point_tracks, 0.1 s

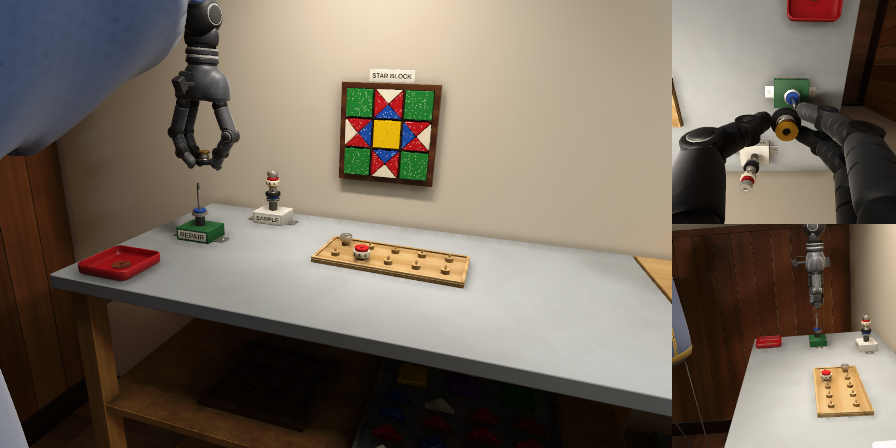R -262 -133 903, -6 95 31, -94 -16 32, 26, tips 0 -25 176, 15 23 178, -15 23 178. Camera 331, 3 -95 -31
0: (202.5, 94.9, 0.866)
1: (214.2, 158.1, 0.895)
2: (194.9, 155.6, 0.910)
3: (0.000, -0.025, 0.176)
4: (0.015, 0.023, 0.178)
5: (-0.015, 0.023, 0.178)

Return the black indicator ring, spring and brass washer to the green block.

0: (195.5, 103.5, 0.873)
1: (204.0, 165.5, 0.906)
2: (191.0, 163.6, 0.916)
3: (0.000, -0.018, 0.174)
4: (0.015, 0.017, 0.176)
5: (-0.015, 0.017, 0.177)
